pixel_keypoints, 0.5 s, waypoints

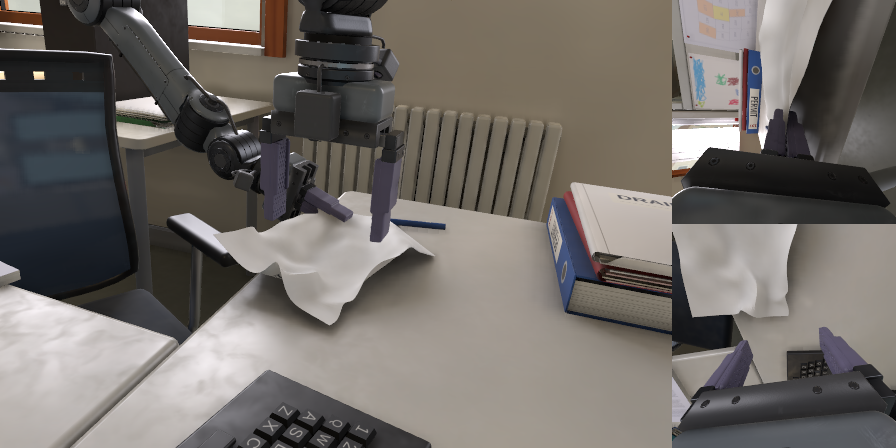R -9 -9 470, -7 93 36, 93 19 -30, 94. L 7 -9 773, 83 50 -26, -35 81 47, 6. Base. Camera 291, 7 -93 -36

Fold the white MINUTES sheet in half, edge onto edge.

R505281586482452594522483550 L442434501502497499506481502 B500500500
